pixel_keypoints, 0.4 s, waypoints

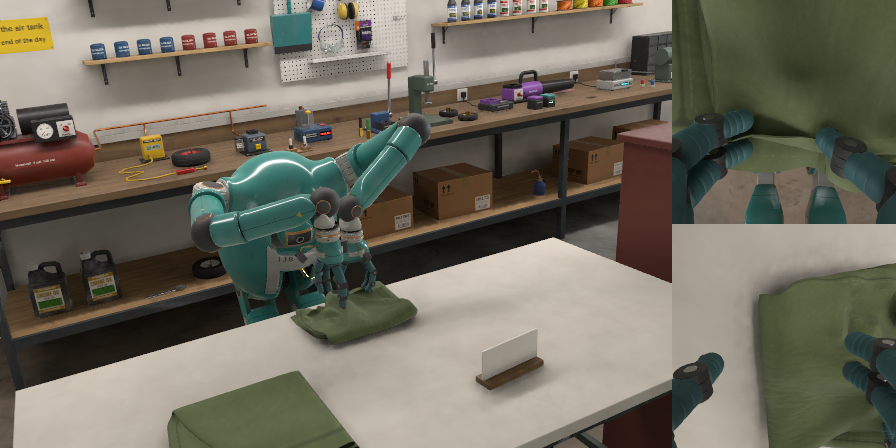R -7 172 1502, 8 94 33, -43 -26 86, 85, tips 0 -52 146, 12 50 147, -12 50 147. L 56 180 1716, 8 94 33, -90 21 -39, 44, tips 0 31 146, 12 -29 146, -12 -30 146. Base. Camera 781, -8 -94 -33

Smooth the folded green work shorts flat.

R492535500507616498486591502t500500500i500500500m500500500 L514533505506598504529588506t500500499m500501500
